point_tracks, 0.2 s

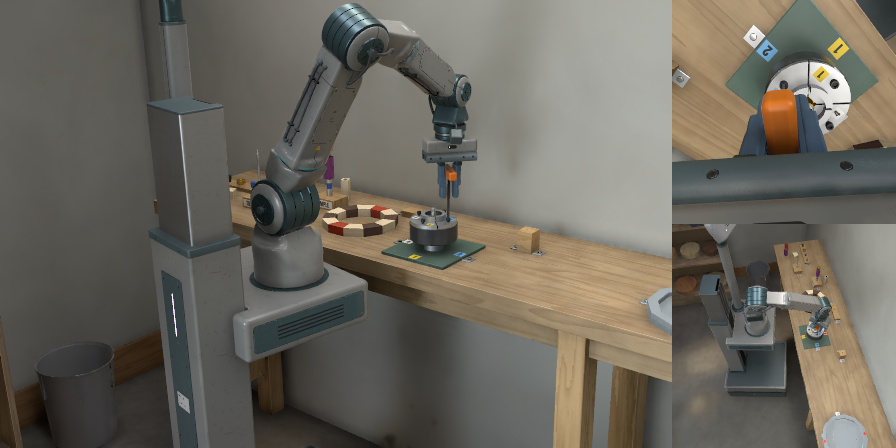R 247 -70 1959, 2 95 32, -99 6 -11, 17. Base. Camera 720, -4 -95 -32
0: (448.7, 137.2, 1.921)
1: (456.2, 190.3, 1.961)
2: (439.5, 191.3, 1.957)
base: (0.000, 0.000, 0.000)

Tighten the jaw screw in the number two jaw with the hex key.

0: (448.6, 134.4, 1.917)
1: (451.9, 187.8, 1.958)
2: (443.0, 188.4, 1.955)
